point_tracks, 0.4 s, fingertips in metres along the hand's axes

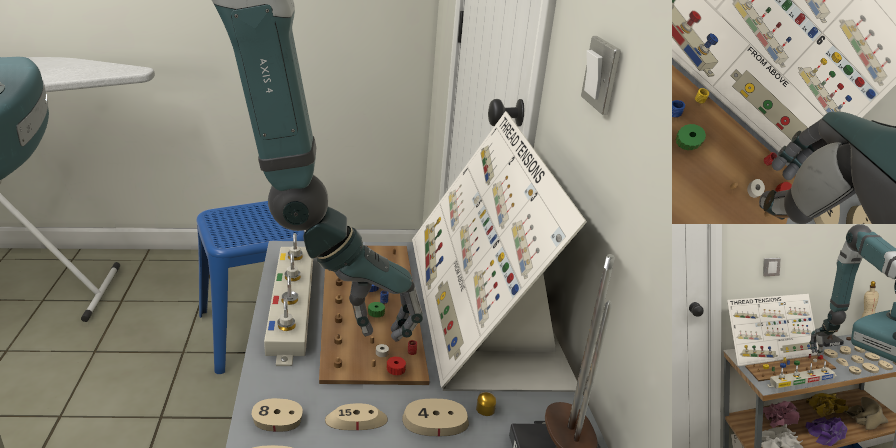R 67 147 918, 0 89 46, 100 1 -2, 25, tips 15 26 125, 21 66 126, 4 66 125. Camera 615, 0 -89 -46
0: (384.3, 253.7, 0.863)
1: (365.8, 325.8, 0.919)
2: (397.3, 326.3, 0.918)
3 thumb: (0.015, 0.026, 0.125)
4 index: (0.021, 0.066, 0.126)
5 middle: (0.004, 0.066, 0.125)

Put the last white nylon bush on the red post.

0: (384.1, 269.8, 0.878)
1: (365.9, 339.7, 0.935)
2: (396.9, 340.2, 0.934)
